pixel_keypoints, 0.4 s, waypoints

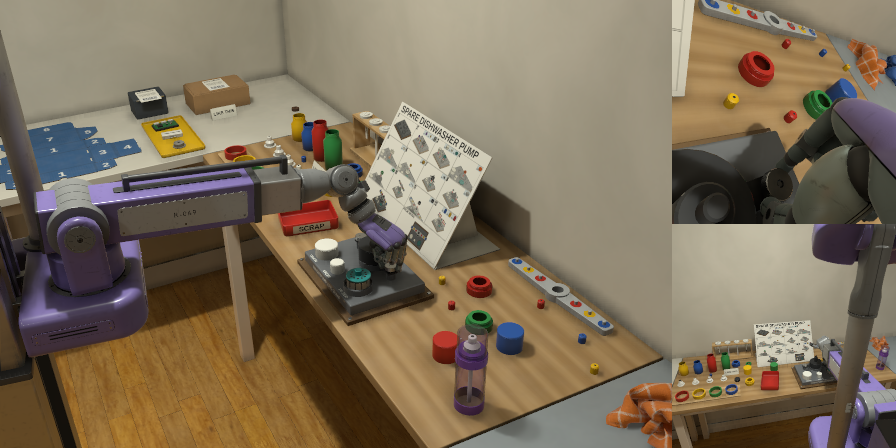R 125 93 1708, 4 86 50, 90 19 -40, 5, tips 13 29 122, 16 66 123, 7 32 71, -8 29 66, -17 31 57. Base. Camera 1856, -5 -86 -50

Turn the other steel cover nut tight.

R554492500546561496560558505t501496500i499505500m500499500r500500500l501499501 B500500500
